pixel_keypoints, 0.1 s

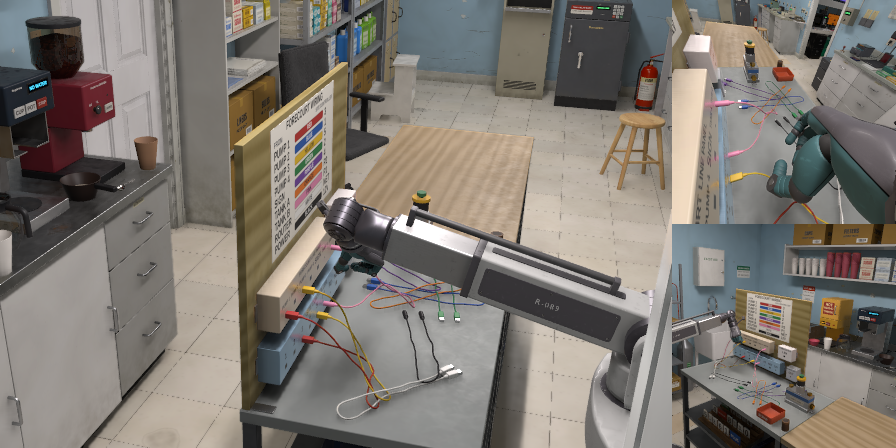R 35 105 1804, -33 70 64, 83 -12 55, 10, tips 17 27 104, 17 69 105, 6 36 87, -8 32 78, -18 32 70. Base. Camera 1028, 2 -92 -40

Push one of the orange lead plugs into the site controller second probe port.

R534514501511570502520567500t500500500i500500500m500500501r500500499l500500501
